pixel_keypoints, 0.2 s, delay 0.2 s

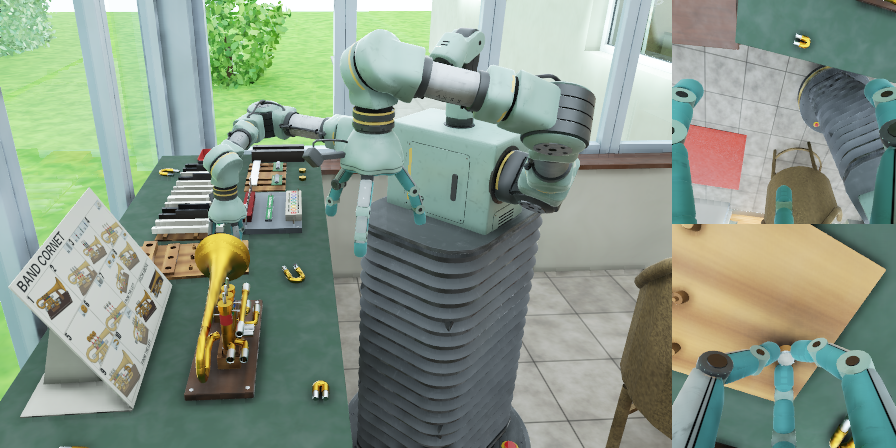R -276 66 1504, 0 91 43, 100 -2 5, 13, tips 0 -13 146, 14 8 146, -13 7 146. L 53 -1 881, 0 90 43, -73 -29 62, 142, tips 0 82 147, 71 -41 147, -71 -41 147. Base. Camera 735, 0 -90 -43

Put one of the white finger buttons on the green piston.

R388435438387502440396502440t500505498i494497497m507497497 L535386500495476500576522500 B500500500
